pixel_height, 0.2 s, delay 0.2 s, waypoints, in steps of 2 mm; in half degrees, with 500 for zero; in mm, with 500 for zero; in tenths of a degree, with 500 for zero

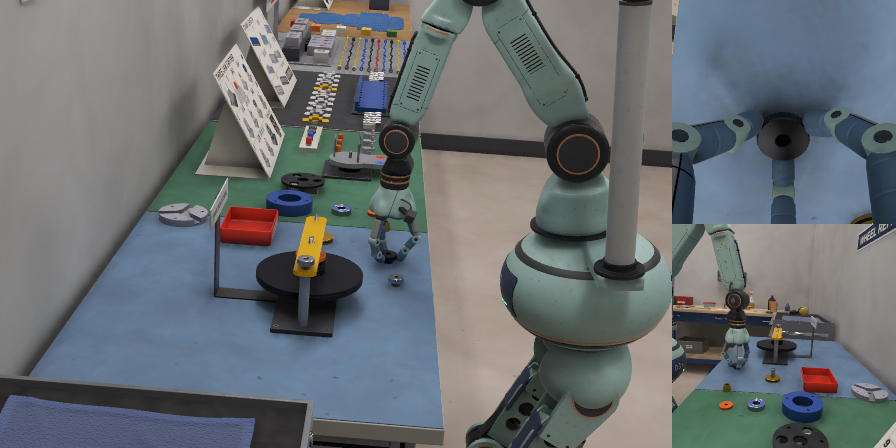R 155 769 1862, -1 100 0, -98 -1 19, 32, tips 0 -25 146, 21 12 146, -21 11 146. Base. Camera 1648, 2 36 93, 100 -6 0

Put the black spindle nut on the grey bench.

R387252440500500500517t500491500i507505500m492505501 B500500500
